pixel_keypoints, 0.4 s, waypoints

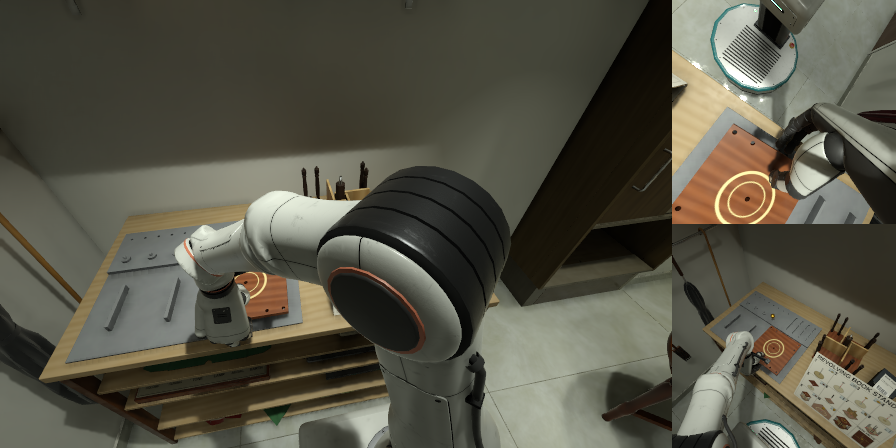R -243 220 734, -19 14 97, 7 99 -13, 42, tips 21 35 177, 34 98 178, 9 98 178, -14 57 94, -31 56 84. Base. Camera 1568, 0 -74 -67

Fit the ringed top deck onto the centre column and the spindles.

R402645567408621556409652554t500500500m500500500r500500500l501500499 B500500500
